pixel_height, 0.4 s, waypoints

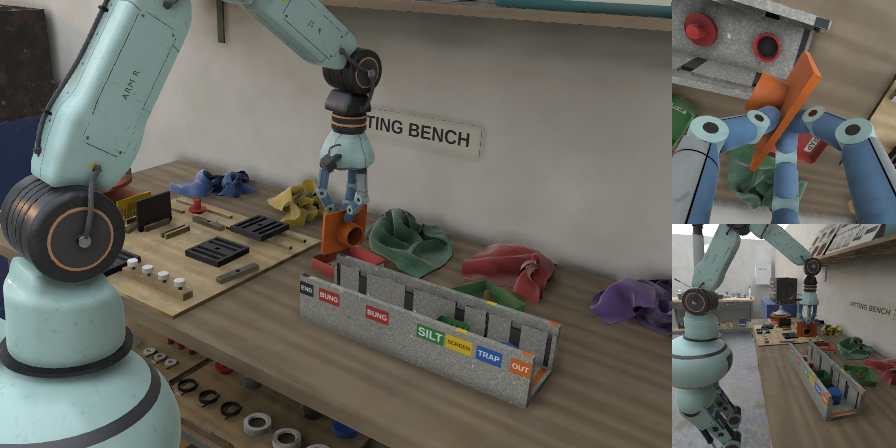R 24 424 1108, -2 100 0, -63 -2 78, 1, tips 0 -11 146, 7 5 144, -4 5 146. Base. Camera 616, 1 37 93, 100 -2 0

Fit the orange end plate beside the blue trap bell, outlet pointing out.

R414232195498510497513t500521488i480488485m520484483 B500500500
